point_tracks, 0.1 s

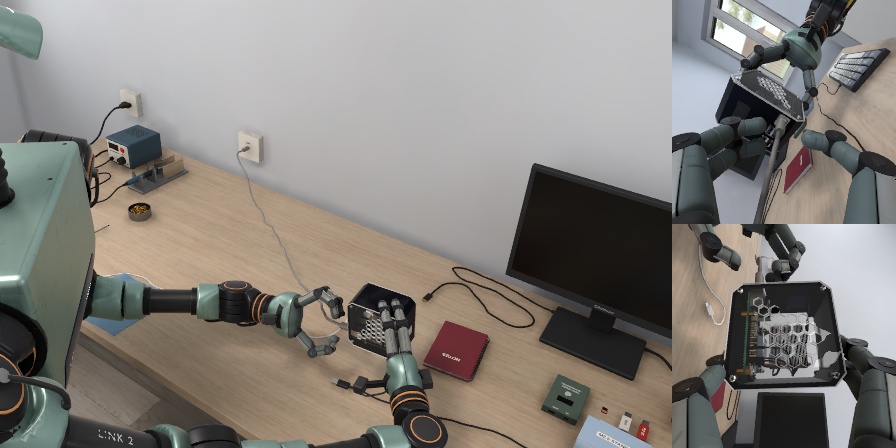R 97 192 1088, -11 -57 81, -6 -81 -58, 98, tips 0 -58 146, 12 57 147, -12 57 147. L 8 195 1144, 91 16 -38, -13 99 11, 33, tips 0 26 130, 12 -25 131, -12 -25 131. Camera 915, 5 -84 -54
0: (402.9, 382.5, 0.990)
1: (389.4, 352.9, 1.122)
2: (389.0, 305.8, 1.053)
3: (0.000, -0.058, 0.146)
4: (0.012, 0.057, 0.147)
5: (-0.012, 0.057, 0.147)
10: (283.4, 312.7, 1.190)
11: (337.3, 340.3, 1.146)
12: (341.1, 313.0, 1.141)
13: (0.000, 0.026, 0.130)
14: (0.012, -0.025, 0.131)
15: (-0.012, -0.025, 0.131)

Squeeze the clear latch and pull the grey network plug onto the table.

0: (402.8, 382.4, 0.989)
1: (389.2, 349.9, 1.117)
2: (388.9, 308.7, 1.057)
3: (0.000, -0.022, 0.144)
4: (0.012, 0.026, 0.146)
5: (-0.012, 0.027, 0.146)
10: (289.1, 313.0, 1.187)
11: (343.7, 338.7, 1.143)
12: (346.9, 315.3, 1.138)
13: (0.000, 0.022, 0.130)
14: (0.012, -0.020, 0.131)
15: (-0.012, -0.020, 0.131)
